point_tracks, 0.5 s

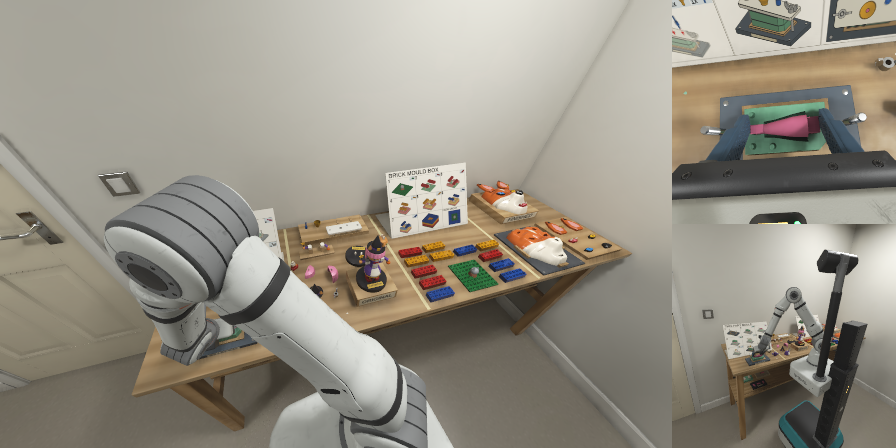R -345 301 670, -18 27 94, 96 -14 23, 77. Base. Camera 715, 0 -78 -63
0: (205.0, 331.1, 0.557)
1: (201.9, 327.8, 0.659)
2: (237.0, 319.9, 0.681)
base: (0.000, 0.000, 0.000)

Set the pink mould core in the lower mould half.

0: (203.7, 332.2, 0.557)
1: (199.8, 329.2, 0.660)
2: (238.5, 319.9, 0.683)
base: (0.000, 0.000, 0.001)
